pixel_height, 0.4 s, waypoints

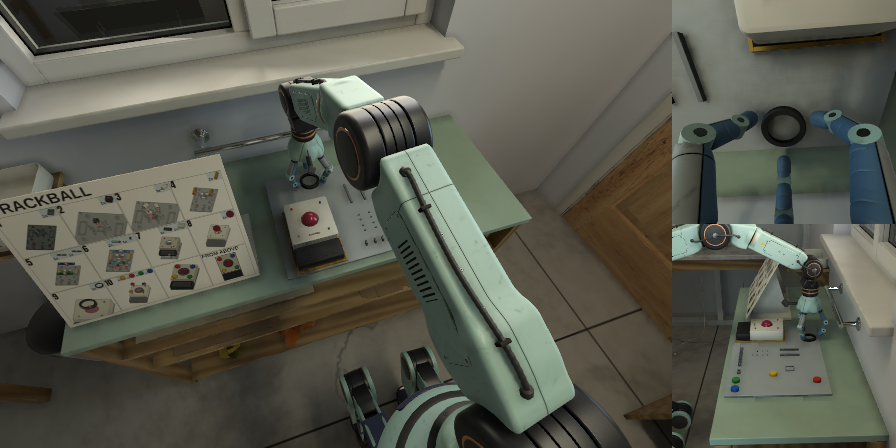R -78 664 592, 1 100 -1, -96 1 29, 67, tips 0 -42 147, 36 21 147, -36 21 146. Base. Head -17 57. Camera 698, 0 84 54, 100 0 0

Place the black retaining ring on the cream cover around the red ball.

R308178022500500500499t500500500i500500500m500500501 B500500500
